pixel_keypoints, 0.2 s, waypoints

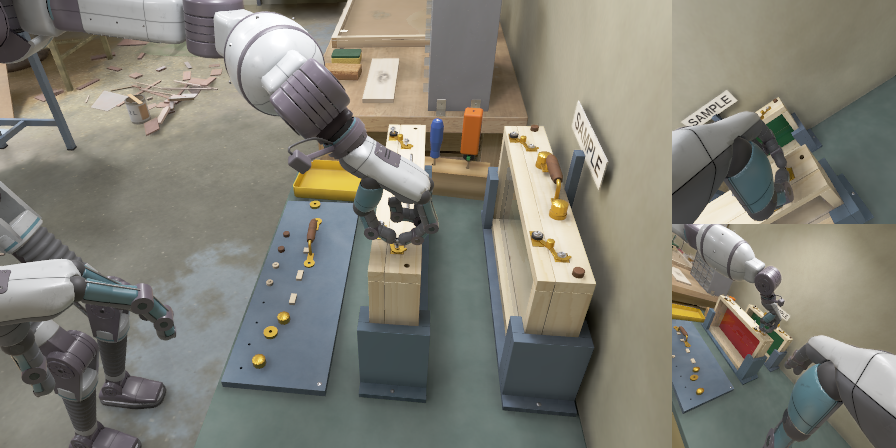R -253 134 564, 33 67 67, 88 -48 4, 119, tips 21 -14 152, 30 130 154, 6 130 155. L 94 26 803, 8 79 60, -98 -3 17, 0, tips 24 -46 133, 28 -69 136, 9 -54 84. Base. Camera 783, -6 -78 -62

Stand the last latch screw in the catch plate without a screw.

R184586500t500500500 L559428504553526504568527503t501497499i500503499m500500501 B500500500
